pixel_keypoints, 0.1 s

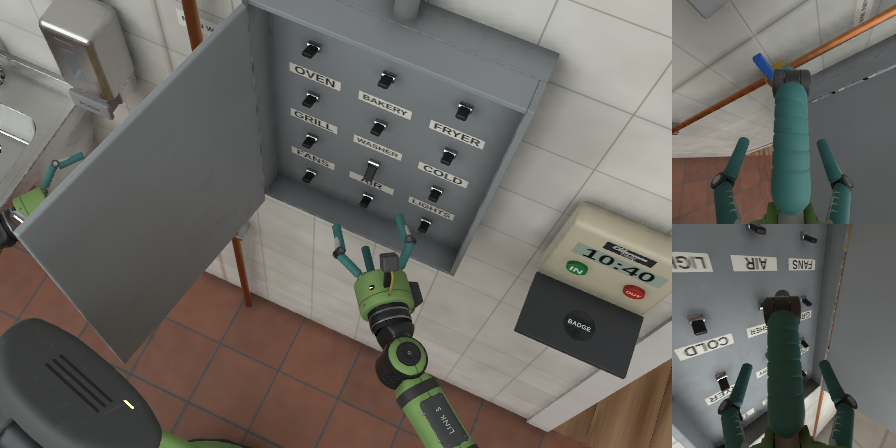R 49 9 1241, -20 -84 50, -86 40 33, 102. L -433 -75 1423, 85 -47 25, 3 -42 -91, 102. Camera 2350, 4 -41 -91

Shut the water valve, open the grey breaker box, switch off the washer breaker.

done
